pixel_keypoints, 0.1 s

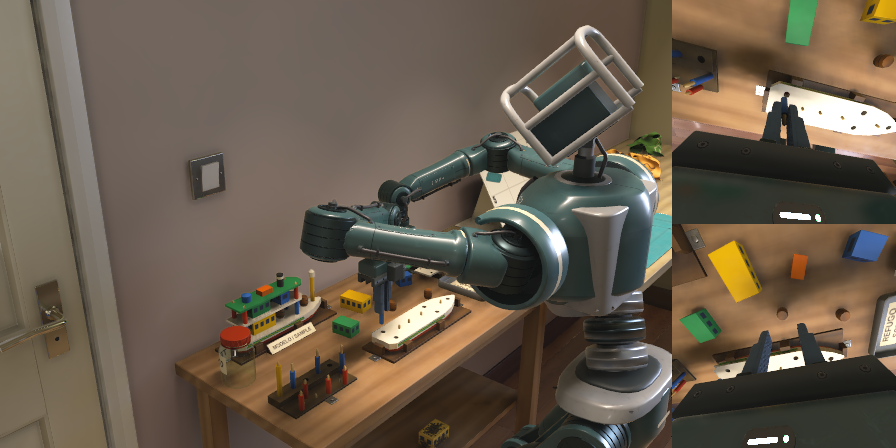R 142 128 1676, 3 93 36, 69 -28 67, 37. L 101 180 1511, 2 93 36, 67 -28 69, 9. Base. Camera 817, -2 -93 -36

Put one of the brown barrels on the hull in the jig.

R556521507549596507563583507 L546552504549624502544629506 B500500500
